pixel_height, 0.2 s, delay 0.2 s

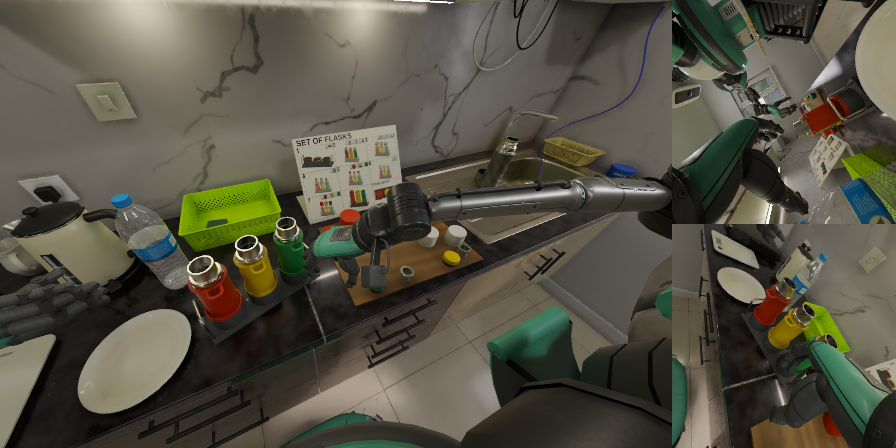R -4 384 267, 0 100 2, -93 -1 36, 59, tips 15 10 124, 23 84 125, 6 84 125, -10 40 66, -22 39 59. L -416 322 201, 38 20 90, -92 1 38, 96, tips 15 12 123, 22 -105 124, 4 -106 125, -13 -107 121, -28 -105 102. Base. Head -23 40. Camera 552, 1 67 74, 100 -1 0

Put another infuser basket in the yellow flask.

R362273139499466500501t500501500i500500500m500500500r500500500l500500500 L074286230t500501500i500500500m500500500l500500500 B500500500
